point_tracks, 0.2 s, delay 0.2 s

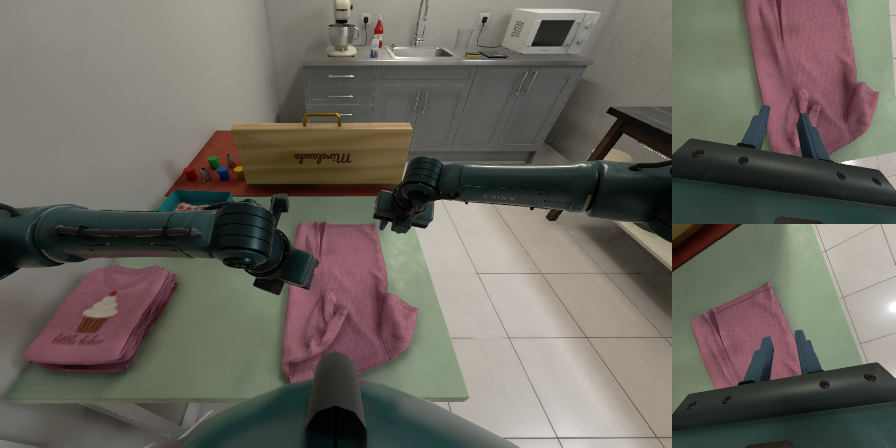R 132 6 621, -5 37 93, 98 20 -2, 30. L -75 97 483, 14 41 90, 94 24 -25, 38. Base. Head 0 43. Camera 1347, 0 -73 -68
0: (405.5, 203.3, 0.509)
1: (379.9, 223.4, 0.621)
2: (400.5, 227.6, 0.620)
10: (271.4, 256.7, 0.374)
11: (308.7, 280.1, 0.475)
12: (280.7, 271.1, 0.490)
base: (0.000, 0.000, 0.000)
head: (-0.001, 0.752)

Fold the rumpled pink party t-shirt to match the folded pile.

0: (398.1, 200.2, 0.548)
1: (376.2, 219.0, 0.661)
2: (395.8, 221.2, 0.661)
10: (304.6, 270.5, 0.370)
11: (337.1, 291.4, 0.470)
12: (306.8, 280.8, 0.486)
